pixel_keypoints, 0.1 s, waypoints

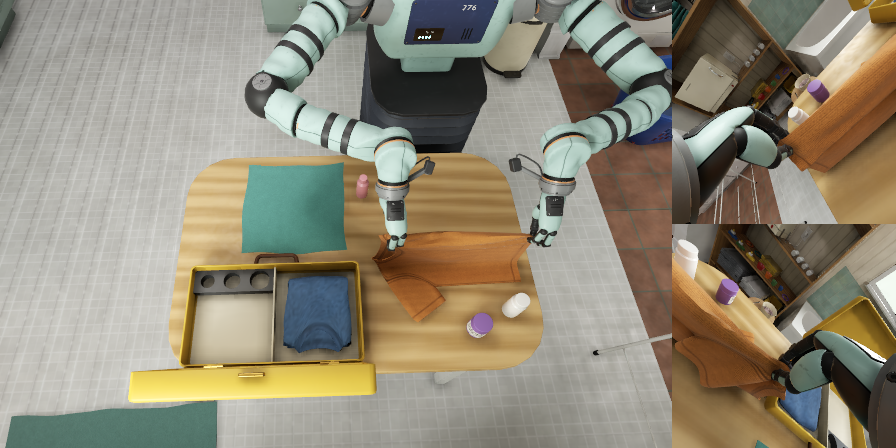R 124 31 922, 0 46 89, 3 89 -46, 0, tips 14 36 102, 18 49 105, 3 46 103. L 421 23 928, -1 46 89, -3 -89 46, 0, tips 11 -40 101, 18 -48 105, 2 -48 105. Base. Camera 981, 1 -46 -89

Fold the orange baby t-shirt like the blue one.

R564479501556514501557526500t504530481i499477488m501492495 L718473500693508501695521501t507472482i498523488m502512494 B500500500
